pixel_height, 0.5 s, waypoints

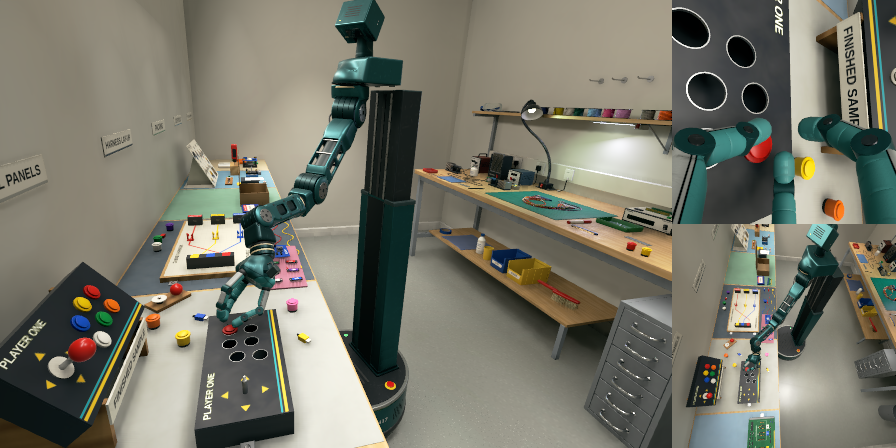R -223 461 673, -43 62 -66, -90 -39 22, 26, tips 0 -21 152, 19 11 153, -18 11 153. Base. Camera 553, 1 33 94, 100 -4 0

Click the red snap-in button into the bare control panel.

R229320078504503498481t500510500i491495500m509494500 B500500500
